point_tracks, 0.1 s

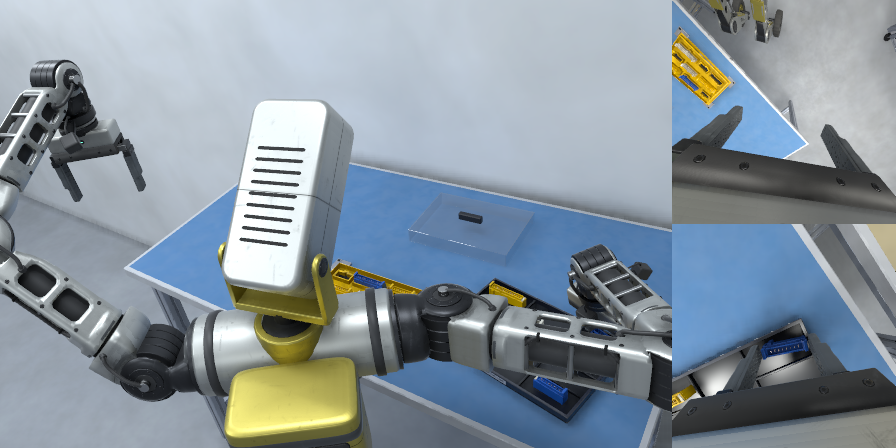R 510 210 1109, 39 67 63, 48 44 -76, 65. L -412 -64 1062, 17 80 57, -99 15 8, 110. Base. Camera 927, -17 -80 -57
0: (598.7, 296.8, 1.034)
1: (587.0, 321.6, 1.142)
2: (624.6, 348.0, 1.077)
10: (79.1, 128.1, 0.993)
11: (72.8, 193.1, 1.067)
12: (141.5, 181.8, 1.057)
base: (0.000, 0.000, 0.000)

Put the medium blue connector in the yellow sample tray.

0: (598.6, 296.7, 1.033)
1: (595.8, 327.7, 1.126)
2: (614.9, 341.2, 1.093)
10: (79.4, 128.0, 0.994)
11: (73.0, 193.1, 1.068)
12: (141.7, 181.7, 1.057)
